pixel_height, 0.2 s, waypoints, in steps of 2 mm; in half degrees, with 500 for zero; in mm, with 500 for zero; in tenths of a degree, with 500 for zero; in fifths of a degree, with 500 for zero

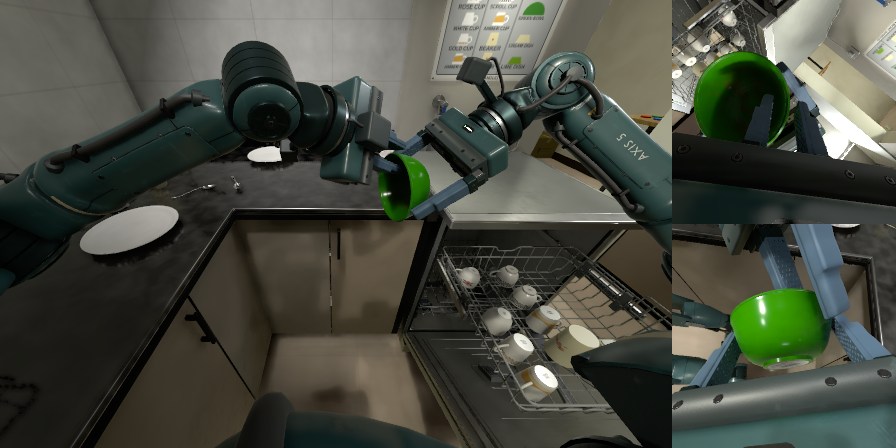R 104 159 311, -79 61 -8, -27 -22 94, 100. L 89 122 332, 74 45 51, 14 -83 54, 25. Base. Head -14 37. Camera 1225, 0 60 80, 100 0 0

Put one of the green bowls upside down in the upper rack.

R402185533500500500497 L393156552499500501500 B528495488 E501500
